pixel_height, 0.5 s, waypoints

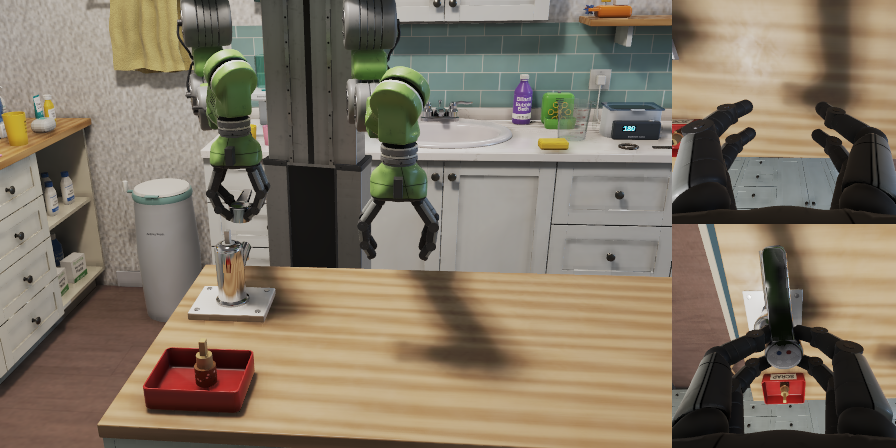R -189 431 1205, 0 100 0, 99 0 -10, 15, tips 20 -14 143, 18 17 145, -18 17 145, -18 -18 144. L 96 444 1046, 0 100 1, 99 0 -11, 70, tips 19 43 147, 18 -43 147, -18 -43 147, -18 43 146. Base. Camera 633, -1 36 93, 100 2 0

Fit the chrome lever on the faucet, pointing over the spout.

R225215193500499501485t497537473i501446451m501446450r501555451 L397246189500500500501t500500500i500500500m500500500r500500500 B500500500
